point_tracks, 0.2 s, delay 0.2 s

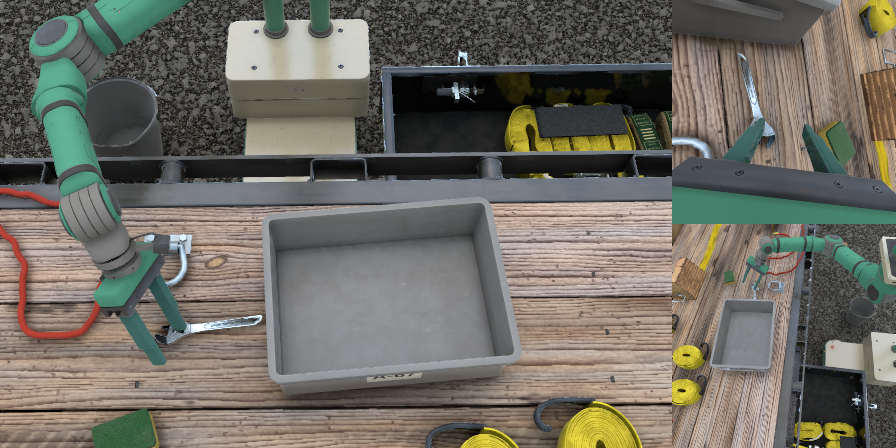R -286 198 1260, 30 79 54, -26 61 -75, 70. Camera 1675, -1 -47 -88
0: (135.2, 287.1, 1.195)
1: (177.9, 320.7, 1.293)
2: (155.0, 359.2, 1.226)

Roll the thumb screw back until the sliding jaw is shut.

0: (134.8, 288.6, 1.203)
1: (177.2, 322.1, 1.301)
2: (154.5, 360.3, 1.234)
